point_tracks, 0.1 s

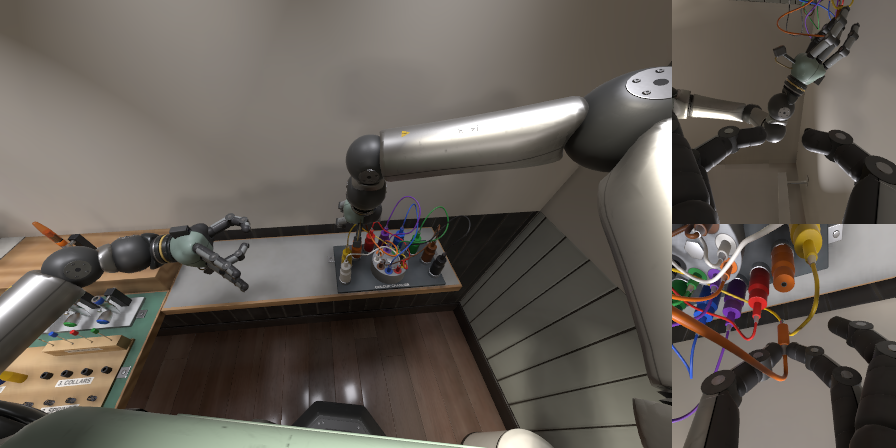R 72 -13 658, 7 22 97, -99 -9 9, 2, tips 0 -10 145, 23 49 147, 0 9 146, -23 41 146. L -182 28 481, 99 -14 7, -15 -74 66, 30, tips 0 25 129, 23 -101 131, 0 -23 130, -23 -100 132. Base. Camera 1512, 0 -69 -72
0: (362.0, 206.3, 0.541)
1: (363.8, 218.8, 0.657)
2: (356.2, 218.1, 0.659)
3: (0.000, -0.010, 0.145)
4: (0.023, 0.049, 0.147)
5: (0.000, 0.009, 0.146)
6: (-0.023, 0.041, 0.146)
10: (189.5, 244.6, 0.472)
11: (249.6, 227.3, 0.497)
12: (247.4, 245.8, 0.465)
13: (0.000, 0.025, 0.129)
14: (0.023, -0.101, 0.131)
15: (0.000, -0.023, 0.130)
16: (-0.023, -0.100, 0.132)
base: (0.000, 0.000, 0.000)

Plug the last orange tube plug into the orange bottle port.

0: (360.8, 212.7, 0.555)
1: (362.2, 223.7, 0.671)
2: (355.4, 223.0, 0.673)
3: (0.000, -0.004, 0.143)
5: (0.000, -0.001, 0.141)
10: (189.4, 244.6, 0.472)
11: (249.5, 227.3, 0.497)
12: (247.2, 245.8, 0.465)
14: (0.023, -0.103, 0.129)
16: (-0.023, -0.104, 0.128)
